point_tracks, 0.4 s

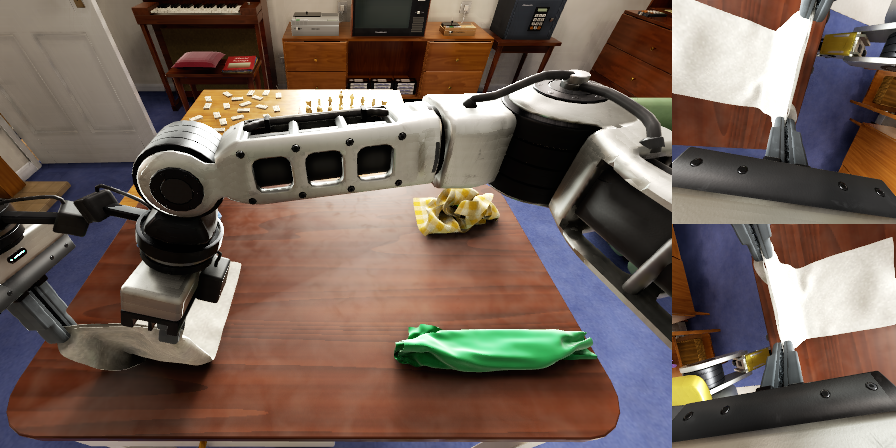R -187 119 350, -34 78 53, 0 -56 83, 2. L -317 119 349, 8 83 56, 0 56 -83, 2. Base. Head 0 46. Camera 1274, 0 -70 -72
0: (179.0, 250.6, 0.287)
1: (167.0, 335.8, 0.341)
2: (175.6, 319.4, 0.359)
10: (-18.3, 244.9, 0.282)
11: (50.0, 335.9, 0.340)
12: (64.5, 319.6, 0.358)
base: (0.000, 0.000, 0.000)
head: (0.000, 0.798)

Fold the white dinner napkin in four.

0: (181.8, 273.4, 0.291)
1: (167.2, 358.3, 0.340)
2: (176.9, 339.4, 0.361)
10: (-12.1, 266.7, 0.287)
11: (49.6, 357.6, 0.340)
12: (65.7, 339.4, 0.360)
